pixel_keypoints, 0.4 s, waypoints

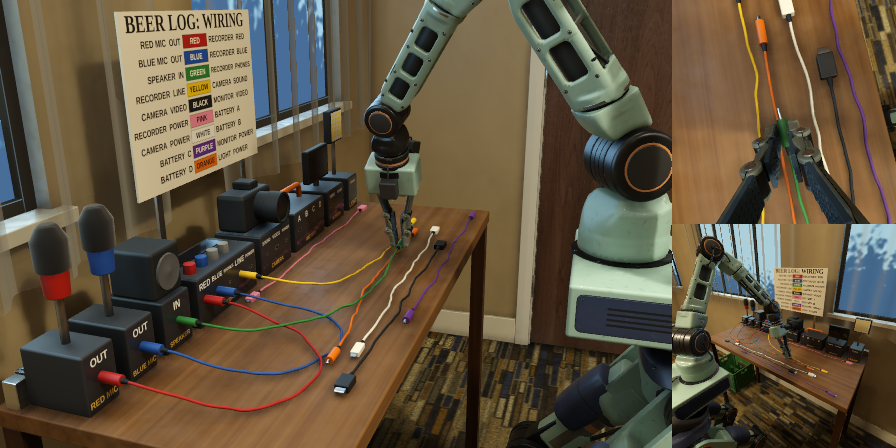R 128 25 1353, 13 78 61, 95 7 -30, 11. Base. Camera 480, -3 -95 -30

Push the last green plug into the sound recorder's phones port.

R532414479526490477535490485 B500500500
